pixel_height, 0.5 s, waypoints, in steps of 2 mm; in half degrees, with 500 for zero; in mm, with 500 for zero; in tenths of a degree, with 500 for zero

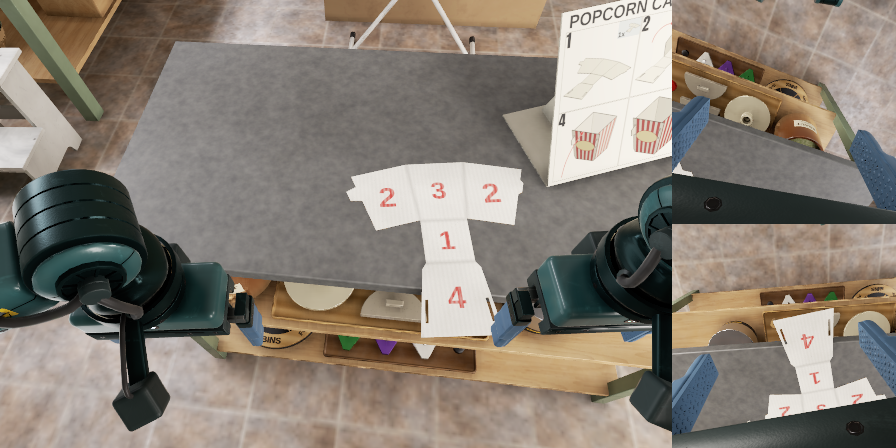R 196 415 120, 0 100 0, -100 0 -3, 110. L -159 429 124, 0 100 0, -100 0 -3, 110. Base. Camera 1556, -4 86 50, 100 4 0

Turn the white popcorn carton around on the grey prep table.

R565329571500500500500 L195334564500500500500 B599528500
